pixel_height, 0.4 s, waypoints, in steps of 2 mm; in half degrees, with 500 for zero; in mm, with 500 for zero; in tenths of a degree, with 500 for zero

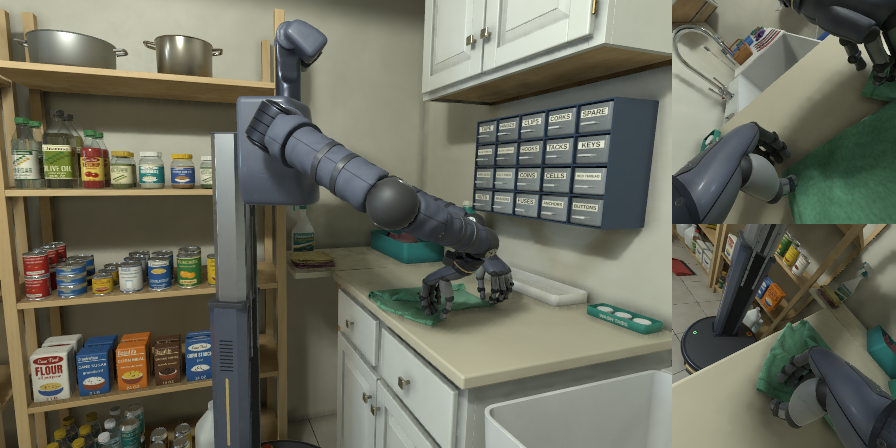R 259 352 940, 0 100 0, -64 0 76, 25, tips 15 27 124, 21 67 125, 4 67 125, -13 67 121, -28 70 110. L 439 352 1063, -1 100 1, -31 -1 95, 25, tips 15 -27 124, 21 -66 125, 4 -67 125, -13 -67 122, -27 -69 109. Base. Camera 1286, 0 13 99, 100 -1 0

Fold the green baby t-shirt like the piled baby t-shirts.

R435313465500500500500t500500500i500500500m500500500r500500500l500500500 L486301460500500500501t500500500i500499500m500500500r500500500l500500500 B500500500
